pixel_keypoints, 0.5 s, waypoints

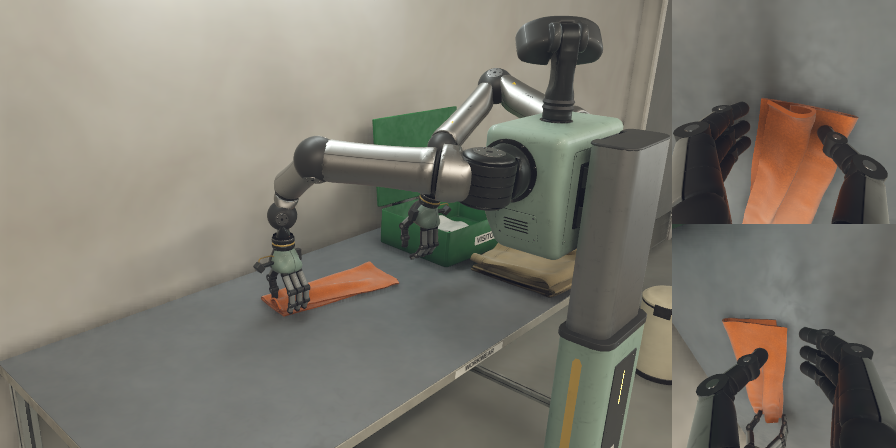R 216 67 1880, -25 84 48, 61 52 -60, 36, tips 0 -28 145, 23 26 147, 0 26 146, -23 26 147. L -133 200 1760, 2 95 31, -66 -22 72, 79, tips 0 49 145, 23 -48 147, 0 -47 147, -23 -47 147. Base. Camera 814, 2 -94 -34

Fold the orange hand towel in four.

R588480500567525501583543499t500501500i500500500m500500500r500500500 L469565460458621463485640458t500500500i500500500m500500500r500500500 B500500500
